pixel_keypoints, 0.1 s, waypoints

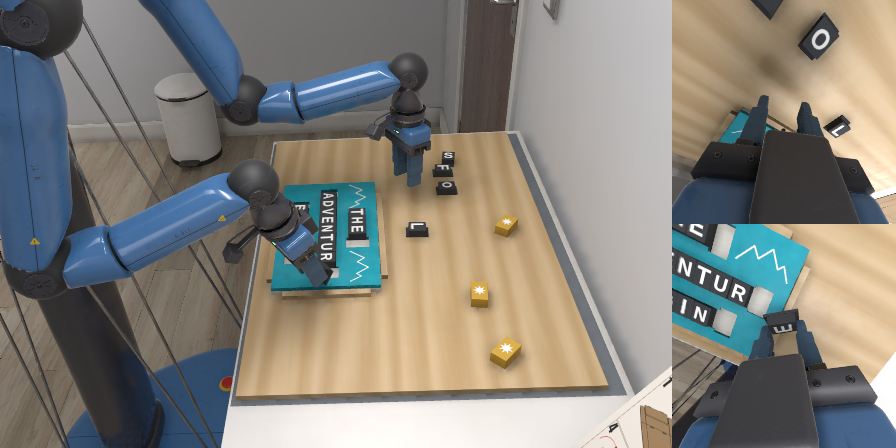R -42 79 1111, 35 61 71, 56 47 -68, 33. L 148 -103 1357, 6 80 59, 46 50 -73, 41. Base. Camera 1590, -6 -80 -60

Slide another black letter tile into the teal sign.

R457498508481540509478573520 L603312556603397553600376554 B500500500
